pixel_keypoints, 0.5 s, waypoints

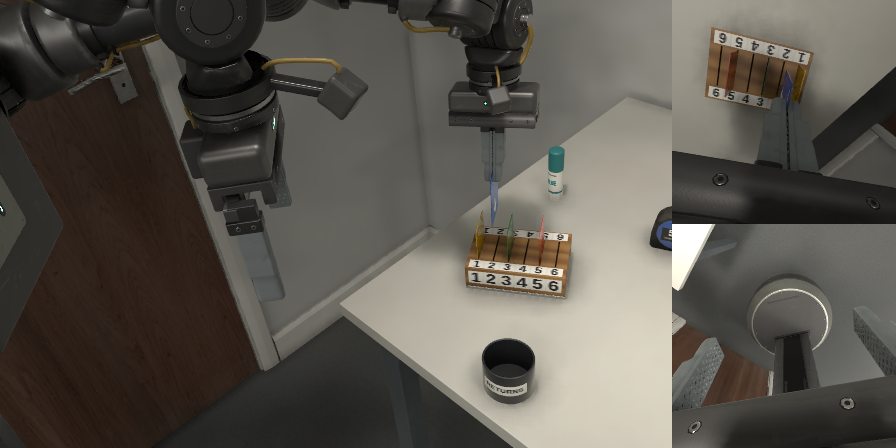R -52 11 575, 17 77 62, 1 62 -78, 110. L 217 -73 941, 11 87 48, -93 -8 36, 0. Camera 743, -17 -77 -62

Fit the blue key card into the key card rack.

R401333500 L657346533648463531666464530
